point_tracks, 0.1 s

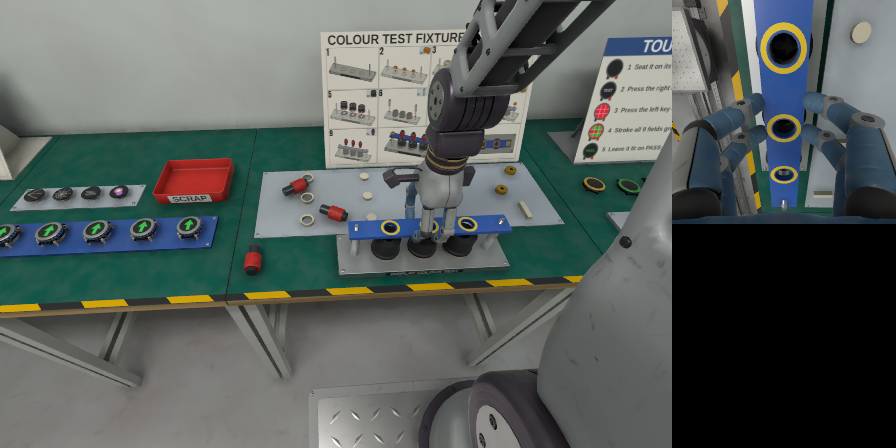R 166 3 577, 1 63 77, -8 -77 63, 34, tips 18 -25 146, 18 25 146, -18 24 146, -18 -25 146. Base. Head -4 51. Camera 546, 0 -63 -78
0: (437.5, 177.3, 0.484)
1: (425.5, 235.6, 0.560)
2: (418.1, 213.8, 0.594)
3: (0.018, -0.025, 0.146)
4: (0.018, 0.025, 0.146)
5: (-0.018, 0.024, 0.146)
6: (-0.018, -0.025, 0.146)
base: (0.000, 0.000, 0.000)
head: (-0.066, 0.887)

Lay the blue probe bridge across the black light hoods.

0: (437.2, 178.2, 0.485)
1: (424.2, 233.1, 0.566)
2: (418.9, 217.3, 0.590)
3: (0.018, -0.005, 0.139)
4: (0.018, -0.002, 0.135)
5: (-0.018, -0.003, 0.135)
6: (-0.018, 0.002, 0.135)
